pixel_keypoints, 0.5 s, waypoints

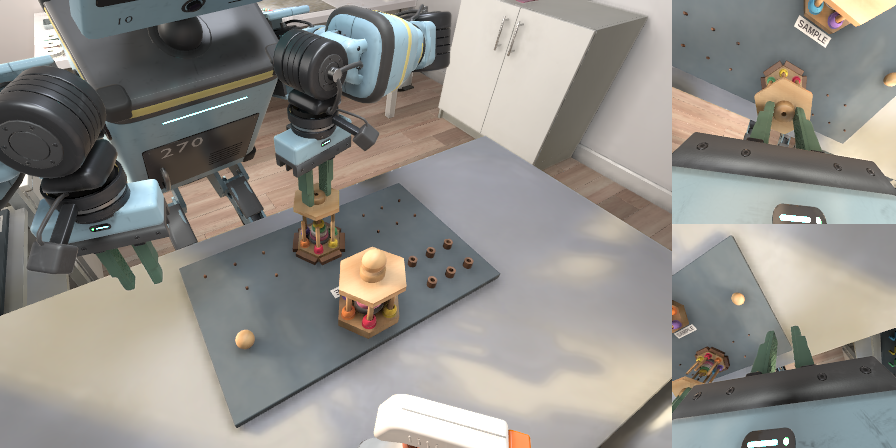R -239 63 452, 0 71 71, -95 22 -22, 21. L -32 -51 605, 0 71 71, -70 50 -50, 28. Base. Camera 531, 1 -71 -71

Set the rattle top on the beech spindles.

R262465500 L478378533476473541485465517 B500500500
